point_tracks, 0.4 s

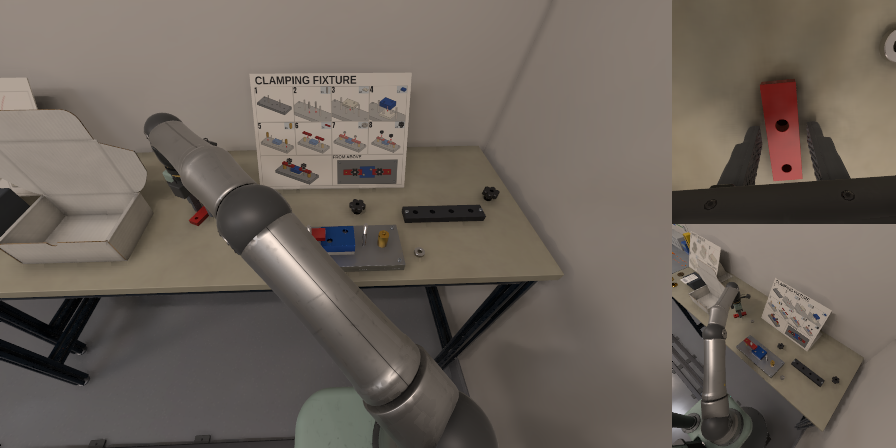R -350 -41 746, 0 67 75, 92 29 -26, 40. Camera 547, 0 -66 -75
0: (185.5, 171.6, 0.656)
1: (194.7, 204.6, 0.754)
2: (212.5, 210.9, 0.738)

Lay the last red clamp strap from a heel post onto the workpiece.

0: (186.0, 172.5, 0.659)
1: (195.1, 205.4, 0.756)
2: (213.0, 211.6, 0.740)
